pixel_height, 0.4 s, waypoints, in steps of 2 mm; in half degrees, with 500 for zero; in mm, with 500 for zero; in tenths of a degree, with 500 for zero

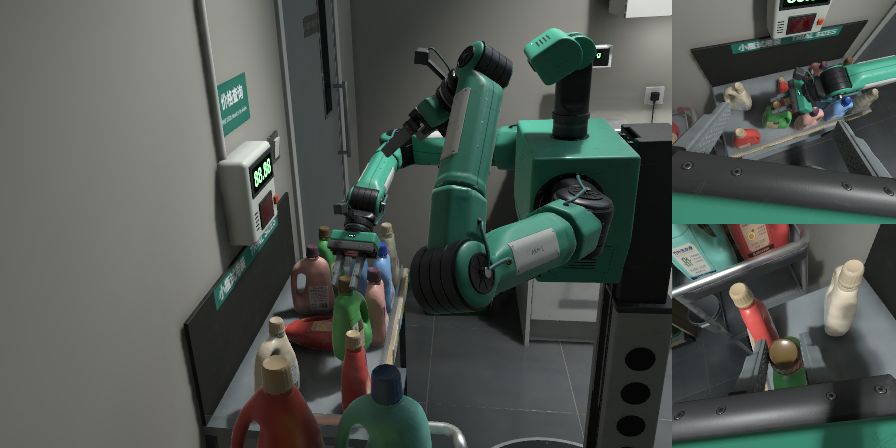R -26 653 1227, -28 65 -70, -92 2 39, 33. L 112 309 1129, -59 67 45, 61 1 79, 110. Base. Camera 1716, -3 38 92, 100 7 0

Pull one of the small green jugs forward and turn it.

R360294516499464501467 L406141703500500500500 B500500500
